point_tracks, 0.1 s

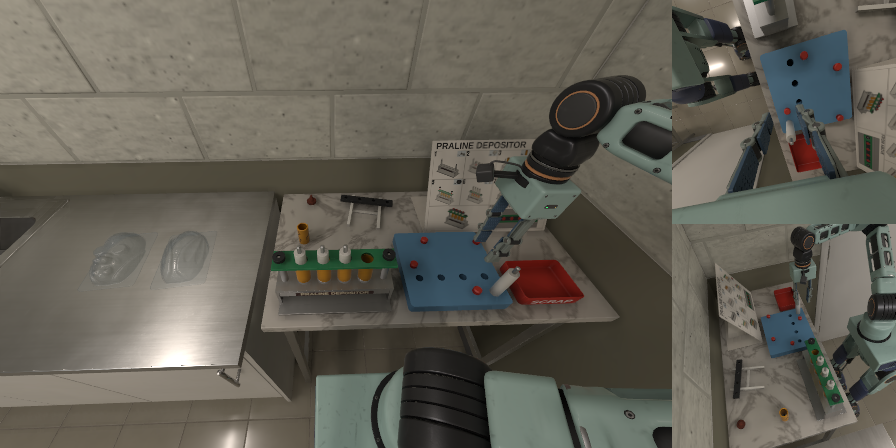R 322 42 517, -1 68 74, -3 -74 68, 42. Base. Camera 647, 0 -68 -74
0: (520.9, 200.4, 0.429)
1: (495.4, 255.1, 0.496)
2: (481.8, 231.6, 0.538)
base: (0.000, 0.000, 0.000)

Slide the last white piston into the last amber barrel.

0: (548.0, 205.3, 0.435)
1: (519.8, 258.8, 0.502)
2: (504.4, 235.2, 0.544)
